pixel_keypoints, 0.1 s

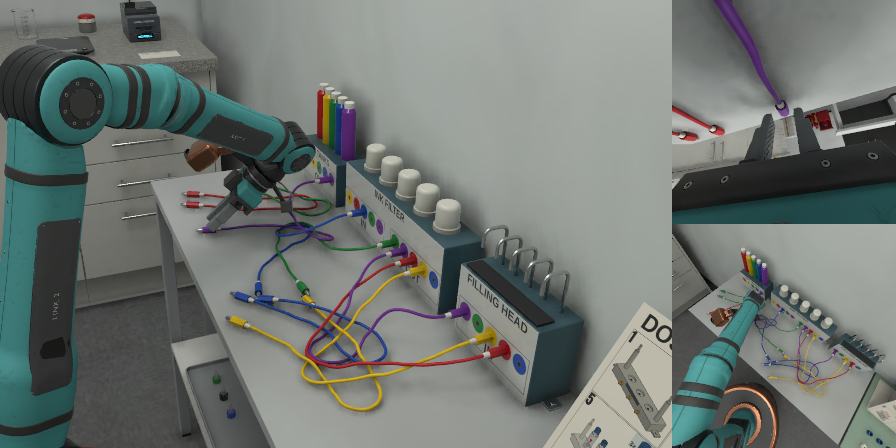R -254 -7 1473, -72 65 23, 14 46 -88, 26. Camera 710, 2 -89 -46

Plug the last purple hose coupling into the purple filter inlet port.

R417444503377493503377508503
